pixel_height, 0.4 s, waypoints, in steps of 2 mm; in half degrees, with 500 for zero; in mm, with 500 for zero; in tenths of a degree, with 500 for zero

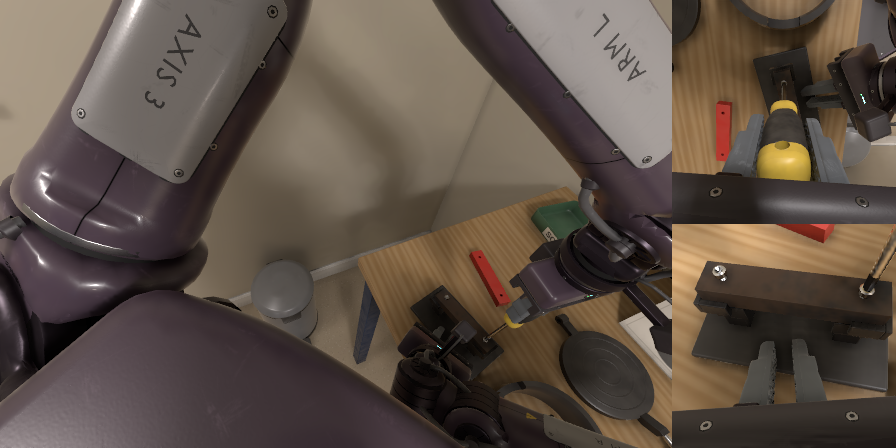R 210 623 185, 48 68 55, 75 0 -66, 13. L 270 425 164, 0 100 1, -97 0 -26, 33. Base. Camera 1507, 0 80 59, 100 0 0

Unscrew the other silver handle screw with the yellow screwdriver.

R443338438498500501500 L528307540499408499468 B500500500
